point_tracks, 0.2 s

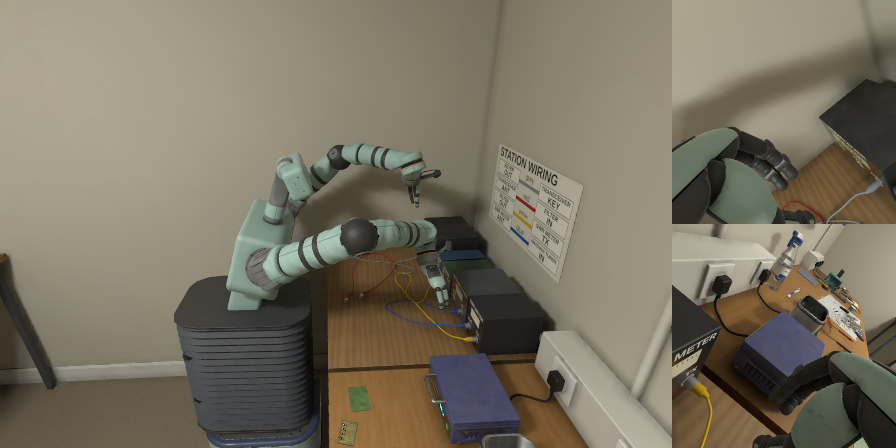R 305 226 1078, 21 89 41, 3 41 -91, 28, tips 13 18 104, 20 59 106, 6 59 105. L 288 -79 1335, 21 88 42, 4 42 -91, 28, tips 13 -19 105, 20 -60 105, 6 -60 106. Base. Camera 822, -4 -91 -42
0: (435.6, 266.0, 1.029)
1: (437.3, 295.7, 1.100)
2: (442.0, 305.7, 1.056)
3: (0.013, 0.018, 0.104)
4: (0.020, 0.059, 0.106)
5: (0.006, 0.059, 0.105)
10: (410.4, 169.7, 1.286)
11: (416.3, 203.6, 1.313)
12: (413.2, 198.7, 1.357)
13: (0.013, -0.019, 0.105)
14: (0.020, -0.060, 0.105)
15: (0.006, -0.060, 0.106)
base: (0.000, 0.000, 0.000)

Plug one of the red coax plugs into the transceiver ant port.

0: (435.7, 266.8, 1.025)
1: (437.3, 296.5, 1.097)
2: (442.1, 306.6, 1.053)
3: (0.013, 0.019, 0.104)
5: (0.005, 0.059, 0.105)
10: (410.3, 169.8, 1.281)
11: (416.2, 203.7, 1.309)
12: (413.1, 198.8, 1.353)
14: (0.021, -0.060, 0.105)
15: (0.005, -0.060, 0.105)
base: (-0.007, -0.029, 0.000)
